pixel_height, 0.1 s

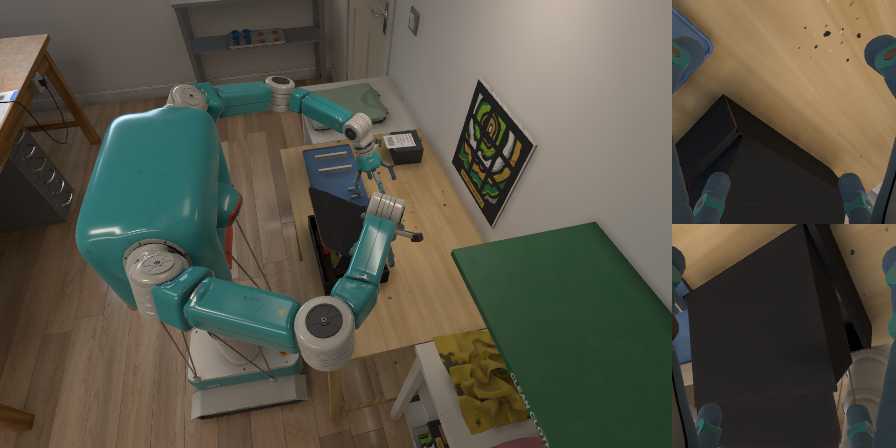R 107 801 581, 3 94 35, -89 19 -43, 126, tips 0 -73 123, 73 0 123, 0 72 123, -72 0 123. L 134 920 893, 33 92 -22, 91 -25 33, 112, tips 0 63 123, 62 0 123, 0 -62 123, -63 0 123. Base. Camera 1058, 0 78 62, 100 0 0

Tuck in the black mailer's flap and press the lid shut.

R377222274502484495500t500500501i500500501m500501500r500500500 L386194123493505497501t500500500i500500501m500500500r499500500 B500500500
